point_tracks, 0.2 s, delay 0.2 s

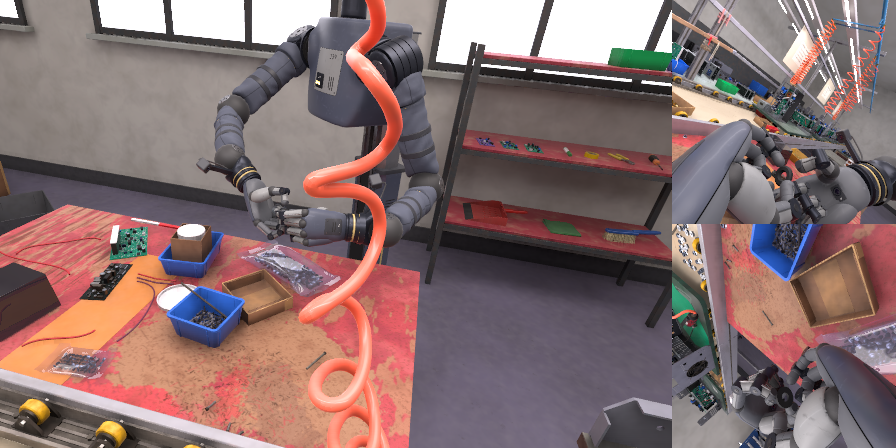R -99 -21 832, 86 14 -49, -9 99 11, 21, tips 16 22 106, 17 72 107, 6 44 74, -10 40 66, -21 39 60. L -113 -22 837, -86 -13 49, 50 -5 86, 9, tips 18 -30 107, 18 -63 108, 6 -44 68, -10 -42 61, -22 -40 55. Camera 1330, 8 -89 -45
0: (245.6, 206.8, 0.891)
1: (288.8, 203.6, 0.830)
2: (287.3, 222.9, 0.834)
3: (0.016, 0.022, 0.106)
4: (0.017, 0.072, 0.107)
5: (0.006, 0.044, 0.074)
6: (-0.010, 0.040, 0.066)
7: (-0.021, 0.039, 0.060)
10: (329.8, 219.9, 0.778)
11: (285.7, 212.3, 0.849)
12: (277.4, 212.7, 0.824)
13: (0.018, -0.030, 0.107)
14: (0.018, -0.063, 0.108)
15: (0.006, -0.044, 0.068)
16: (-0.010, -0.042, 0.061)
17: (-0.022, -0.040, 0.055)

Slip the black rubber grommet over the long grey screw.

0: (245.5, 206.5, 0.891)
1: (288.5, 204.7, 0.830)
2: (287.2, 221.4, 0.834)
3: (0.017, 0.026, 0.106)
4: (0.018, 0.067, 0.107)
5: (0.006, 0.044, 0.075)
6: (-0.010, 0.040, 0.065)
10: (329.8, 219.8, 0.778)
11: (285.3, 212.3, 0.848)
12: (277.8, 212.6, 0.825)
13: (0.018, -0.031, 0.106)
14: (0.019, -0.060, 0.107)
17: (-0.021, -0.040, 0.055)
